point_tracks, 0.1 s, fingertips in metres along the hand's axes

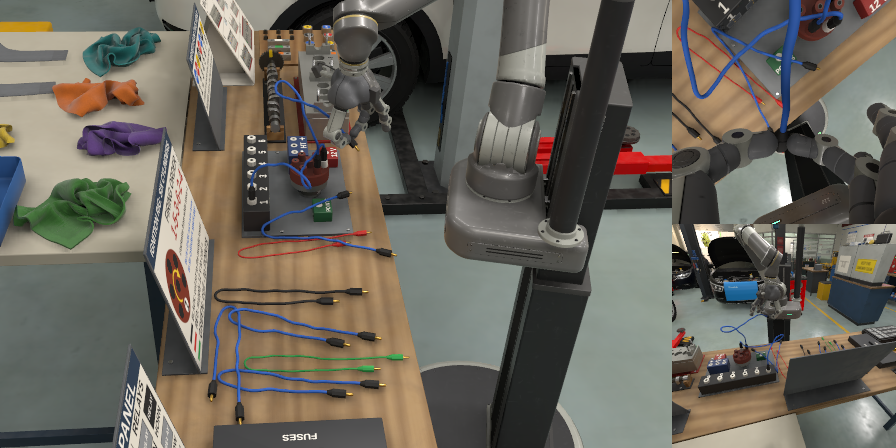R 32 -189 1786, -2 73 68, 62 -52 59, 8, tips 0 -19 159, 30 94 176, 0 13 160, -30 94 177. Base. Camera 1171, 3 -80 -60
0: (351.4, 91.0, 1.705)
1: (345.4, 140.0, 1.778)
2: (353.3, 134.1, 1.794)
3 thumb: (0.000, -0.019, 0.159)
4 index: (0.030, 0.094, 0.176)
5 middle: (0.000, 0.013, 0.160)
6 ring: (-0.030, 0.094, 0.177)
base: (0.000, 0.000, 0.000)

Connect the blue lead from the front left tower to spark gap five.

0: (347.5, 79.2, 1.729)
1: (339.6, 126.3, 1.807)
2: (344.1, 121.9, 1.820)
3 thumb: (0.000, -0.002, 0.148)
4 index: (0.030, 0.093, 0.177)
5 middle: (0.000, -0.012, 0.144)
6 ring: (-0.030, 0.094, 0.176)
